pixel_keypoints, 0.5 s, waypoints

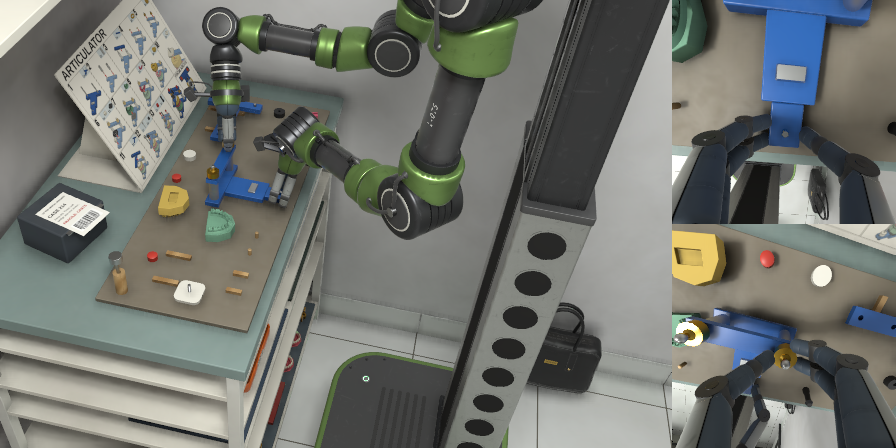R -230 -178 1607, -8 72 69, -15 -69 71, 17, tips 0 -18 145, 12 15 146, -12 17 146. L -116 -65 1609, -28 68 68, 20 -65 73, 28, tips 0 24 145, 12 -21 145, -12 -21 146. Base. Camera 1947, 8 -73 -68

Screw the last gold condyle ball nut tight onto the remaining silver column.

R388303500386375506395372494t500507498i500497499m500495499 L458392500447446497443461504t500476491i500521491m500521493 B500500500
